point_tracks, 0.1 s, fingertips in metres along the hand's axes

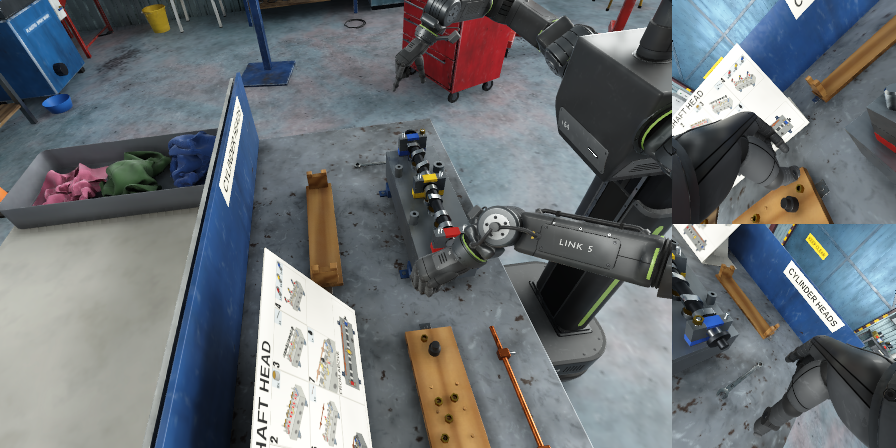R 209 -405 1065, 9 68 73, -93 32 -18, 57, tips 13 -9 104, 13 85 105, 5 36 62, -8 34 55, -18 33 50. L 182 123 731, 4 68 73, 100 -9 3, 11, tips 13 -23 104, 13 -57 105, 6 -37 62, -8 -34 55, -18 -33 50. Base. Camera 773, -9 -68 -73
0: (409.7, 39.7, 0.977)
1: (419.0, 79.6, 1.072)
2: (395.3, 86.2, 1.058)
3 thumb: (0.013, -0.009, 0.104)
4 index: (0.013, 0.085, 0.105)
5 middle: (0.005, 0.036, 0.062)
6 ring: (-0.008, 0.034, 0.055)
7 little: (-0.018, 0.033, 0.050)
10: (436.5, 246.4, 0.644)
11: (434.3, 284.0, 0.732)
12: (418.7, 285.5, 0.731)
13 thumb: (0.013, -0.023, 0.104)
14 index: (0.013, -0.057, 0.105)
15 middle: (0.006, -0.037, 0.062)
16 ring: (-0.008, -0.034, 0.055)
17 little: (-0.018, -0.033, 0.050)
base: (0.000, 0.000, 0.000)

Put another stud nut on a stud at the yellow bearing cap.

0: (409.7, 39.7, 0.977)
1: (419.0, 79.6, 1.072)
2: (395.2, 86.2, 1.058)
4 index: (0.013, 0.086, 0.104)
5 middle: (0.005, 0.037, 0.062)
10: (434.7, 288.0, 0.658)
11: (432.2, 319.8, 0.747)
12: (417.4, 322.3, 0.744)
14 index: (0.013, -0.056, 0.105)
15 middle: (0.005, -0.036, 0.062)
16 ring: (-0.008, -0.034, 0.056)
17 little: (-0.017, -0.033, 0.050)
